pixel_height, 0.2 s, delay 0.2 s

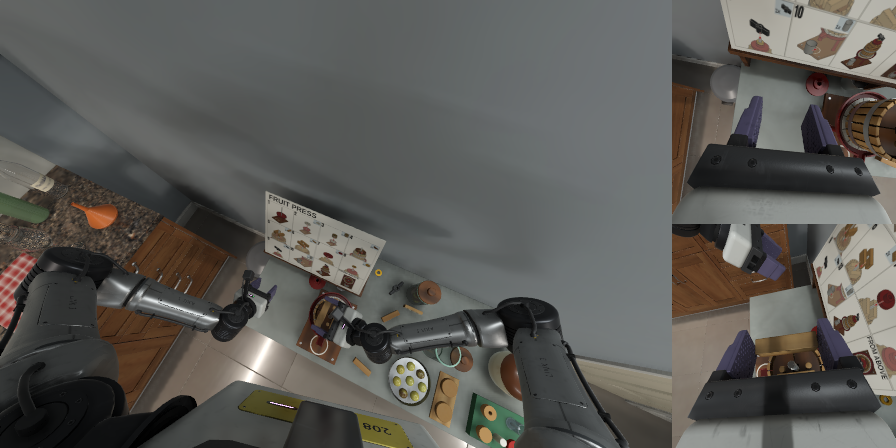R -35 710 -9, -78 50 37, 43 0 90, 75. L -238 782 75, 25 77 59, 92 0 -40, 50. Base. Head 11 69. Camera 1023, 0 93 36, 100 0 0

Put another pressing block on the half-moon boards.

R323313307500498500491 L264286241 B500500500
